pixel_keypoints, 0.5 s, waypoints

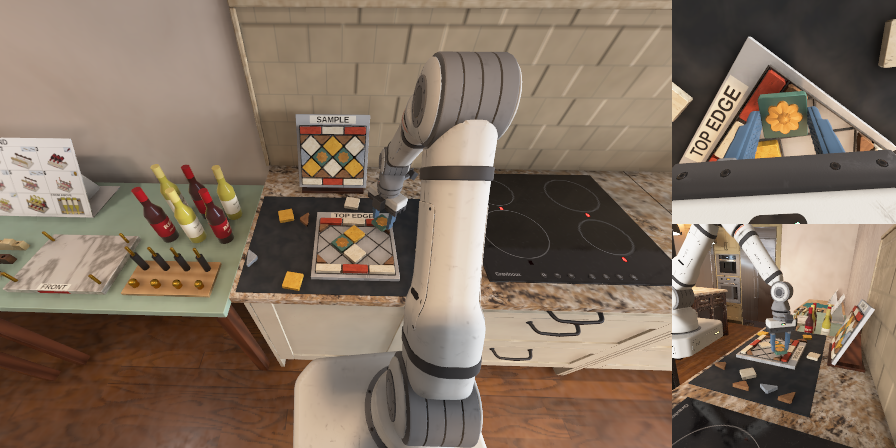R 149 -14 847, 0 66 75, 63 59 -51, 49. Base. Camera 1603, 0 -66 -75

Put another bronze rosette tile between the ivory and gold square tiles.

R535475450524508452538525458
